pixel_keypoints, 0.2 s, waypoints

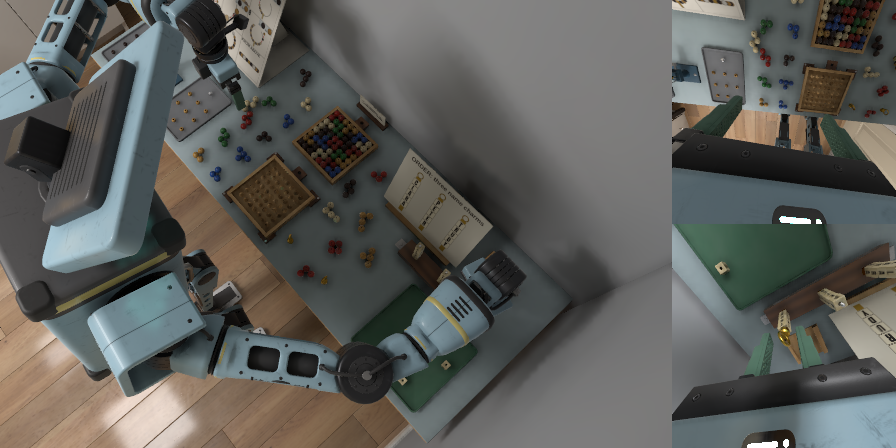R 307 162 1173, 3 33 94, -44 -84 31, 33. L -245 -309 1194, 3 33 94, 57 77 -29, 110. Base. Camera 1310, -3 -33 -94

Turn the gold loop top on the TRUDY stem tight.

R650590500640616504634601496 L377242500 B500500500
